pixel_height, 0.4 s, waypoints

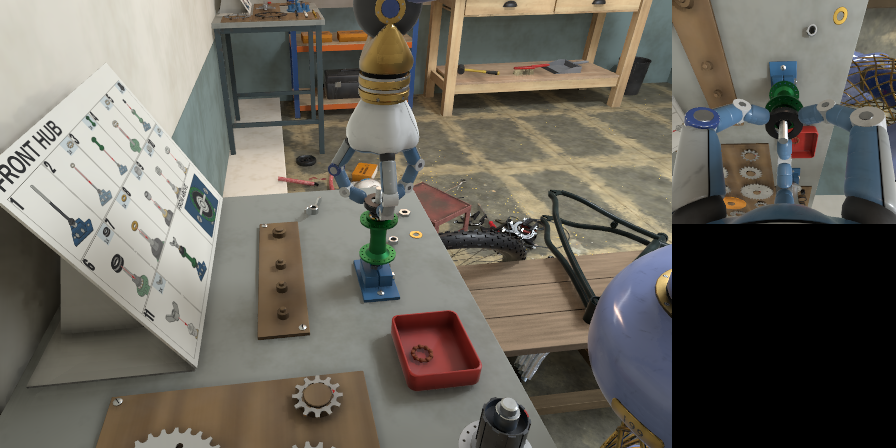R 54 325 567, 0 100 0, 91 0 -41, 36, tips 0 -26 132, 23 13 132, -22 14 132. Base. Camera 451, -1 53 85, 100 1 0

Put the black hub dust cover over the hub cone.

R377210119500500500485t500503500i496499498m504497498 B500500500
